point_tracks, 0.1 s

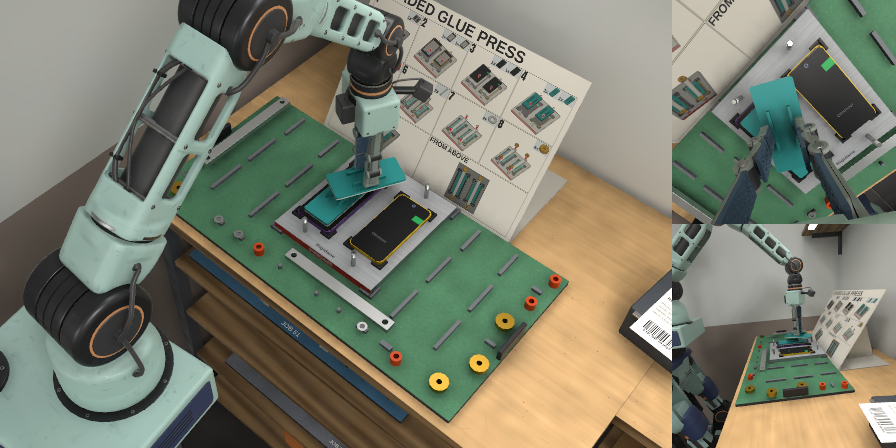R 51 -94 1398, -1 62 78, 34 74 -58, 29. Base. Camera 1137, 1 -62 -78
0: (368.3, 113.8, 1.304)
1: (360.4, 155.9, 1.412)
2: (371.0, 176.5, 1.384)
base: (0.000, 0.000, 0.000)

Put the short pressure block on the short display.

0: (384.5, 135.2, 1.285)
1: (372.8, 179.8, 1.389)
2: (387.5, 194.6, 1.369)
